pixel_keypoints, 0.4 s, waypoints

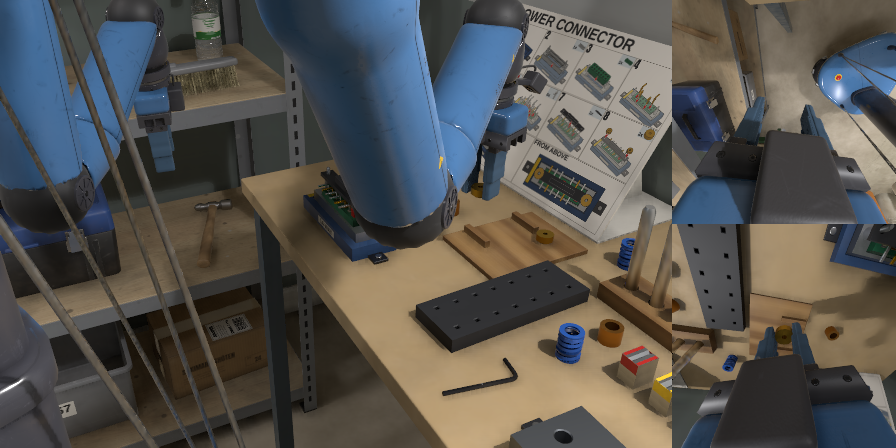R 202 -54 941, 2 86 51, -71 -34 61, 24. L -277 -113 1085, 4 81 59, 21 57 -79, 54. Base. Camera 545, -2 -87 -50

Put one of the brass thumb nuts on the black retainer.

R573316518577438527564433508 L314292500 B500500500
